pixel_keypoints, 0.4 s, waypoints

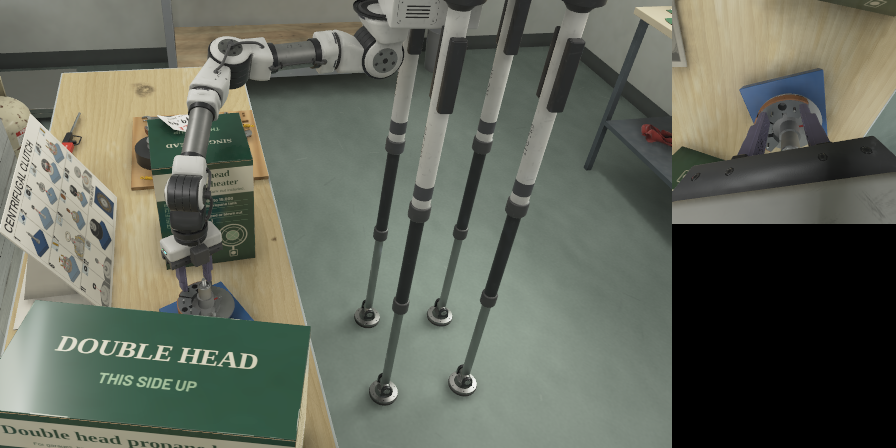R -291 115 1293, -6 77 64, 79 -35 50, 43. Base. Camera 1035, 6 -77 -64

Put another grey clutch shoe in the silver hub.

R348410424337495428369478431 B500500500
